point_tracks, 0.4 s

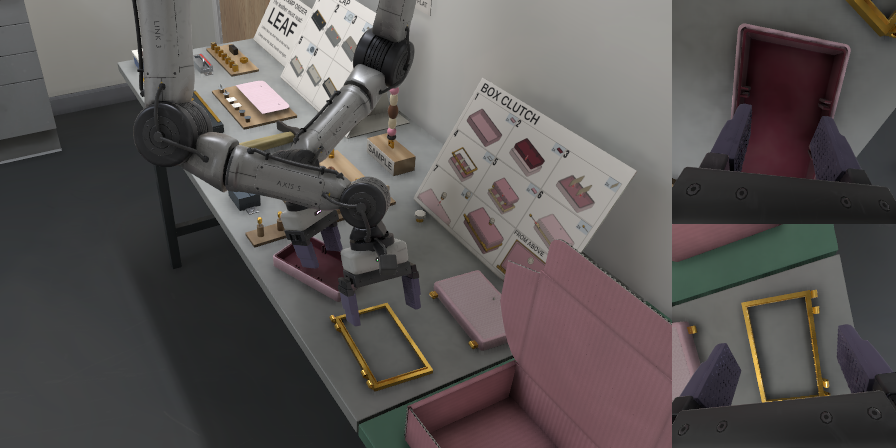R 75 134 1110, 17 97 18, -93 22 -30, 94. L -28 55 1328, 29 90 34, -64 44 -62, 58. Base. Camera 871, 1 -81 -59
0: (370.0, 234.2, 1.088)
1: (413.8, 297.8, 1.127)
2: (349.1, 315.9, 1.093)
10: (301.4, 194.7, 1.287)
11: (306.6, 261.5, 1.304)
12: (333.6, 242.3, 1.353)
base: (0.000, 0.000, 0.000)

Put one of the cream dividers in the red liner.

0: (370.2, 234.1, 1.088)
1: (414.0, 297.8, 1.127)
2: (349.2, 315.8, 1.093)
10: (301.0, 180.8, 1.270)
11: (306.4, 248.7, 1.286)
12: (333.7, 229.7, 1.335)
